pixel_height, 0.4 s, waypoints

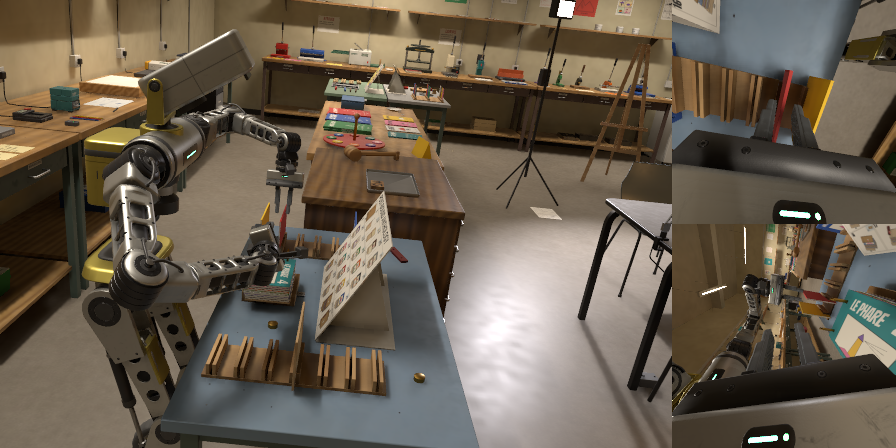R -107 536 1342, 1 -1 100, 38 93 1, 30. L -108 597 1697, -1 98 -18, -100 0 4, 23. Base. Camera 742, 3 35 94, 100 -10 0

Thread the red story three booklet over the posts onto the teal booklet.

L281219111500500500500 B500500500
